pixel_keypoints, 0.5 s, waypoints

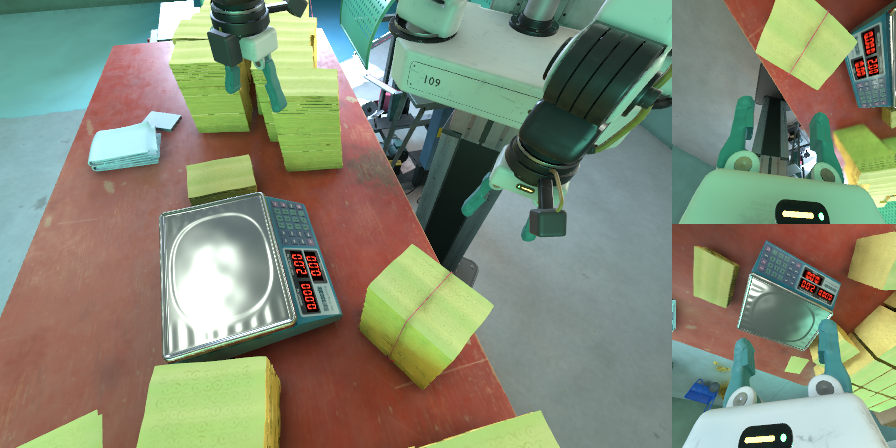R -118 -191 502, -1 61 79, 84 43 -32, 72. L 211 -9 443, -4 59 80, -87 -42 26, 62. Camera 708, 2 -60 -80

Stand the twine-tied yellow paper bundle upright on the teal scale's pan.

R464237611466348577484373554 L783457526671524477712551549
